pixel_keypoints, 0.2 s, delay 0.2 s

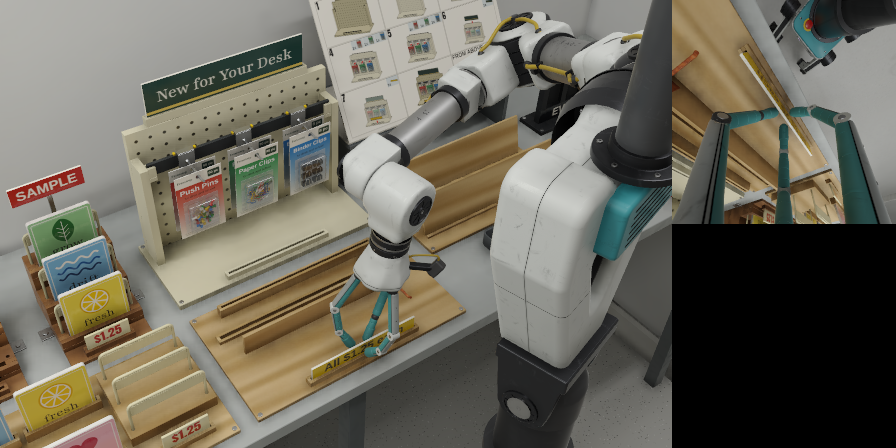R 43 191 1318, -16 78 60, -44 49 -75, 21, tips 0 -17 199, 15 8 199, -15 8 199. Base. Camera 1048, 0 -75 -66

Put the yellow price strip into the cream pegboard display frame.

R540594500530667498521684503t500505500i496498500m504498500 B500500500
